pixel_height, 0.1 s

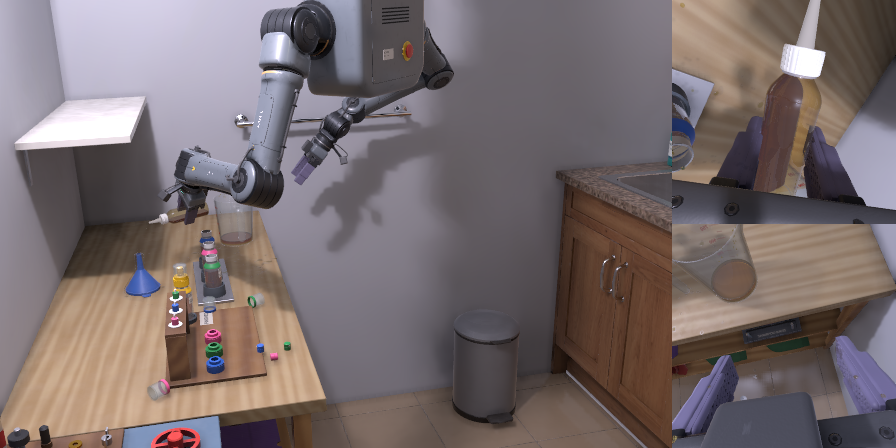R -141 544 2162, -64 77 -10, -15 0 99, 94. L -443 565 1854, -31 79 53, -47 -61 64, 39. Base. Camera 717, -1 31 95, 100 3 0

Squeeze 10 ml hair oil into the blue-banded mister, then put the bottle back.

R297175173 L181219132474533512498 B500500500
